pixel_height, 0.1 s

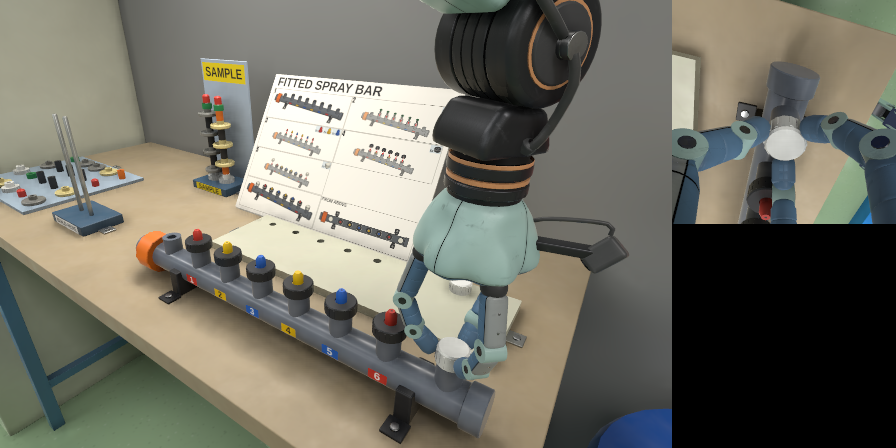R 110 258 286, -1 100 0, -78 -1 -63, 25, tips 0 -20 146, 18 11 146, -18 10 147. Base. Camera 353, 0 43 90, 100 -1 0

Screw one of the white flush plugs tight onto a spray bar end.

R454344095500504500502t500498500i502501500m498500500 B500500500
